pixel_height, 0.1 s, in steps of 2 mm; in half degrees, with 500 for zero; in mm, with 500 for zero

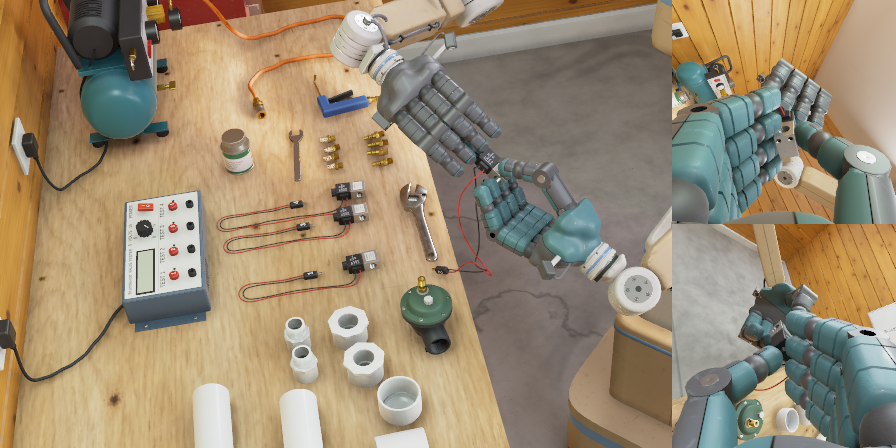R 90 1154 1374, 64 41 -64, -19 -73 -66, 2, tips 0 -15 178, 43 13 183, 14 13 183, -14 13 183, -43 12 183. L 138 1188 1321, -69 -43 58, 48 -87 -7, 12, tips 0 24 179, 43 -14 183, 14 -14 183, -14 -14 183, -43 -14 183. Camera 2359, -8 69 72, 99 11 0

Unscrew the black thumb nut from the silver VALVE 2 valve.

R470146603464474530498t500519491i500492496m500492496r500493497l500492496 L502180586500500500488t500468485i500515494m500516493r500519491l500515494
